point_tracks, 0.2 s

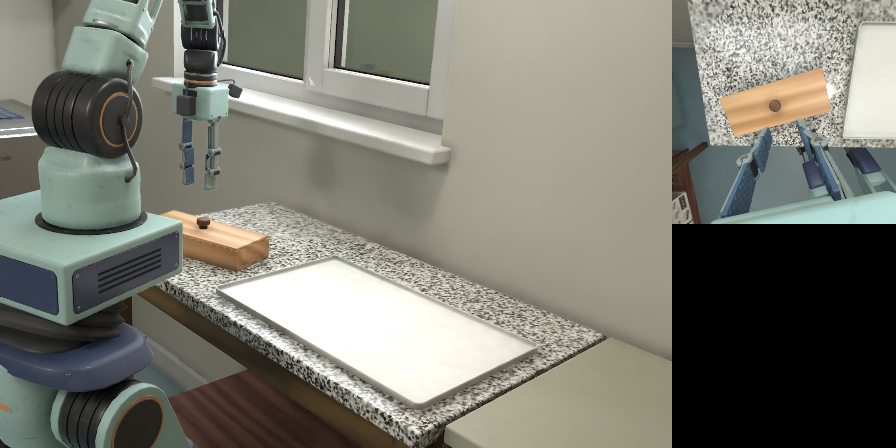R -273 -95 1497, -7 95 31, 85 22 -48, 45. Base. Camera 557, 6 -95 -31
0: (199.1, 115.7, 1.460)
1: (186.1, 172.3, 1.512)
2: (211.0, 178.4, 1.481)
base: (0.000, 0.000, 0.000)

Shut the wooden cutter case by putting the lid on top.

0: (195.6, 110.2, 1.436)
1: (182.2, 168.0, 1.487)
2: (207.5, 174.0, 1.456)
